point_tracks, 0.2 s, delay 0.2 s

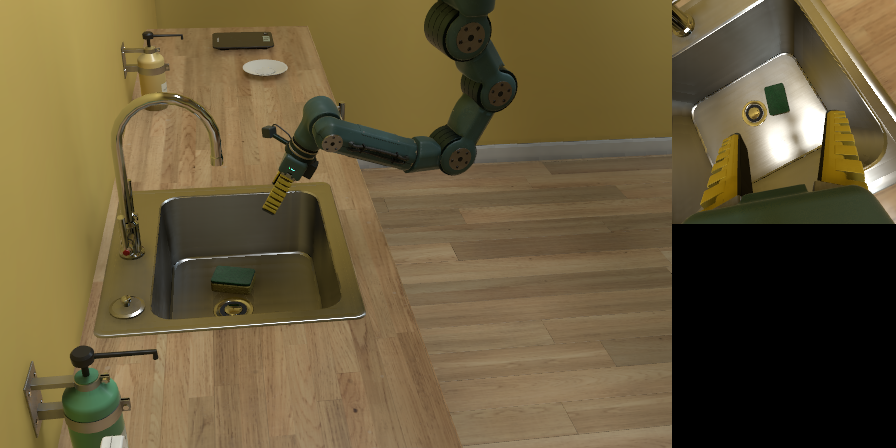R -141 -58 1679, -48 71 51, 12 -53 84, 90. Base. Camera 1822, 2 -85 -53
0: (296.4, 156.7, 1.617)
1: (267.2, 209.8, 1.633)
2: (276.6, 185.3, 1.725)
base: (0.000, 0.000, 0.000)

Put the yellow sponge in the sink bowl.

done
